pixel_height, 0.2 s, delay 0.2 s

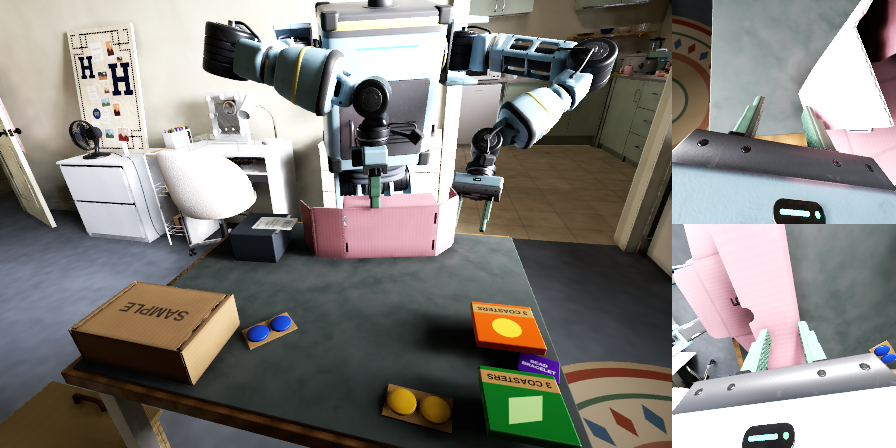R 68 267 684, 1 100 5, -3 5 -100, 39. L 300 367 733, -32 77 -56, -87 -1 49, 53. Base. Camera 419, -3 43 90, 100 6 0

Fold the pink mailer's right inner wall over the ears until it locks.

R373200144501500500500 L446223052500524501501 B500500500
